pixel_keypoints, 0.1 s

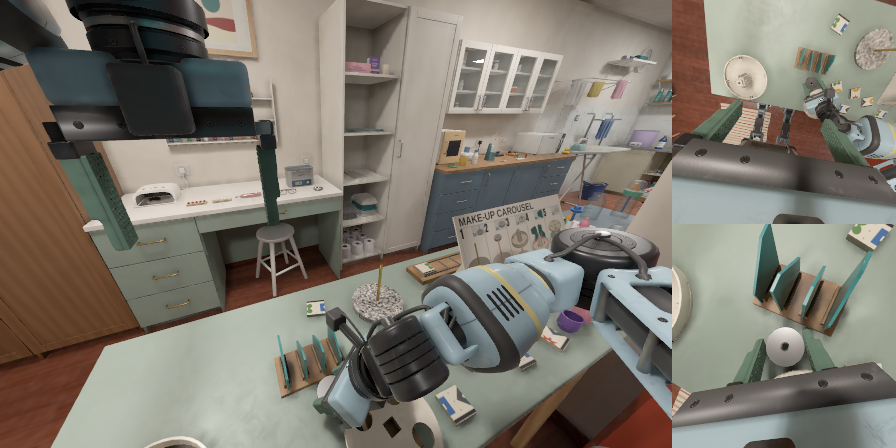R -10 290 396, -45 64 62, 51 -39 77, 51. L -121 -3 206, 0 90 44, 93 -16 34, 110. Base. Camera 479, 0 -90 -44

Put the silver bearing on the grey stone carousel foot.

R520685430473736466496691445 L322259497 B500500500
